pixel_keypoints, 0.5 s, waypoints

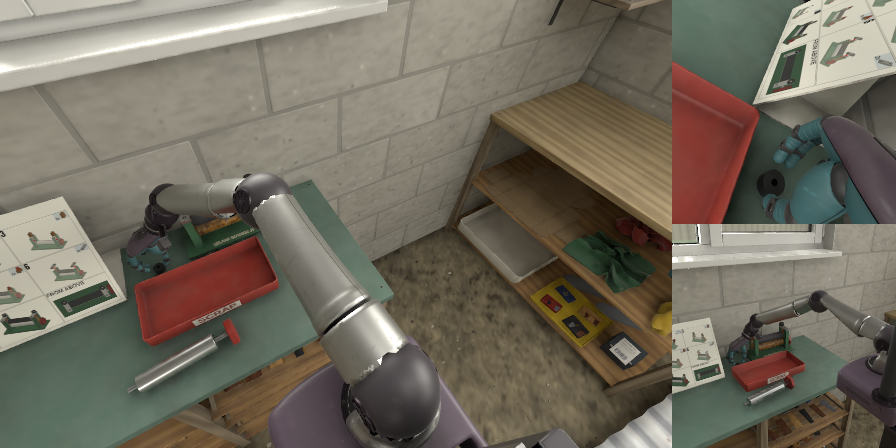R -503 112 897, 0 63 78, -94 26 -22, 35, tips 16 22 124, 23 71 125, 7 73 125, -10 41 57, -22 42 51. Base. Camera 803, 0 -63 -78

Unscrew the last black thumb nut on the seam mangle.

R284475404321518415295527414t500498500i500502500m500501500r500499507l501498508 B500500500
